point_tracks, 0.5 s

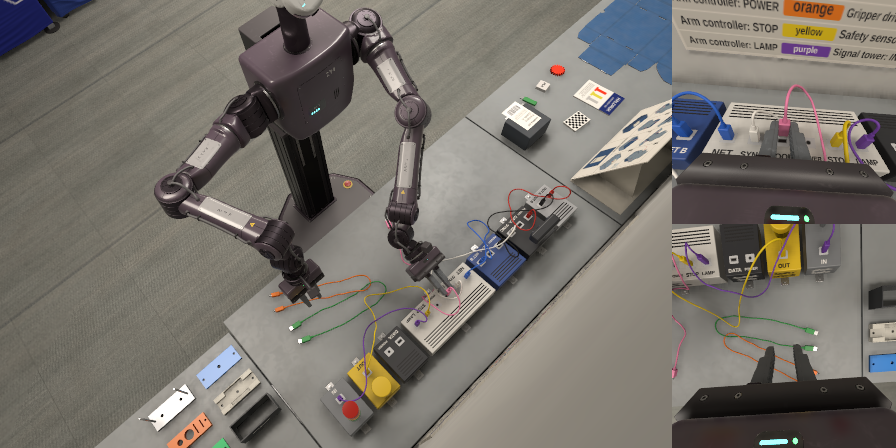R -65 205 1288, 26 60 76, -74 63 -24, 26. L 329 193 1391, 65 76 -1, -74 63 -23, 15. Base. Camera 1438, -10 -46 -88
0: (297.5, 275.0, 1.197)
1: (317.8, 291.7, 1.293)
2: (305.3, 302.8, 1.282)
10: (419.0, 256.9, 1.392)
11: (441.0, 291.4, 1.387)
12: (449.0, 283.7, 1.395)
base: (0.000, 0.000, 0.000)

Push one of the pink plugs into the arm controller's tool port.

0: (297.5, 275.1, 1.197)
1: (317.8, 291.8, 1.294)
2: (305.3, 302.9, 1.283)
10: (418.8, 259.2, 1.408)
11: (442.1, 291.8, 1.405)
12: (446.7, 287.4, 1.409)
